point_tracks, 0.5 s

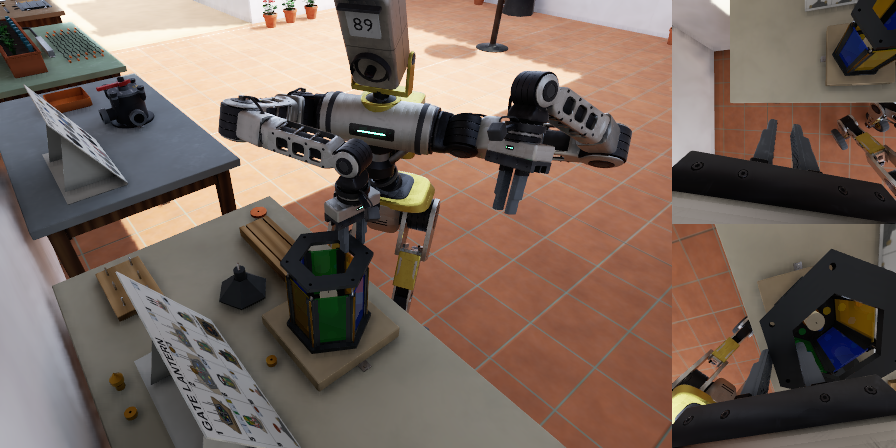R 36 40 964, 2 78 62, -79 39 -46, 34. L 316 -34 823, -13 95 29, -41 -32 86, 20. Base. Camera 873, -1 -79 -62
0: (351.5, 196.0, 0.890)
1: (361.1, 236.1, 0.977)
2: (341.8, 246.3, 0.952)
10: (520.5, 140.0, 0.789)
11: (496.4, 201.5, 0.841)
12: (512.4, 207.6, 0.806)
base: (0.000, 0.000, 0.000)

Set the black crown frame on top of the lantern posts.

0: (351.8, 198.1, 0.895)
1: (358.8, 239.6, 0.979)
2: (343.1, 247.6, 0.957)
10: (520.5, 139.9, 0.789)
11: (496.4, 201.4, 0.841)
12: (512.4, 207.5, 0.806)
base: (0.000, 0.000, -0.001)
